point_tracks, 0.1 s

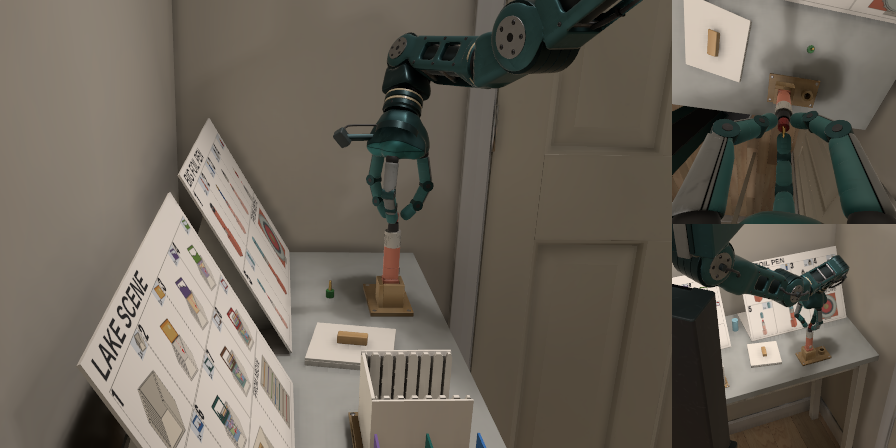R 94 -21 1185, -3 95 31, 29 -29 91, 19, tips 0 -18 152, 15 9 153, -15 9 152. Base. Camera 511, 3 -95 -31
0: (398.2, 135.5, 1.148)
1: (391.1, 213.4, 1.167)
2: (396.6, 206.7, 1.203)
3: (0.000, -0.018, 0.152)
4: (0.015, 0.009, 0.153)
5: (-0.015, 0.009, 0.152)
base: (0.000, 0.000, 0.000)

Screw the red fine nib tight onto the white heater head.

0: (398.0, 135.5, 1.148)
1: (391.4, 212.5, 1.172)
2: (396.0, 207.5, 1.198)
3: (0.000, -0.014, 0.152)
4: (0.010, 0.006, 0.152)
5: (-0.012, 0.007, 0.152)
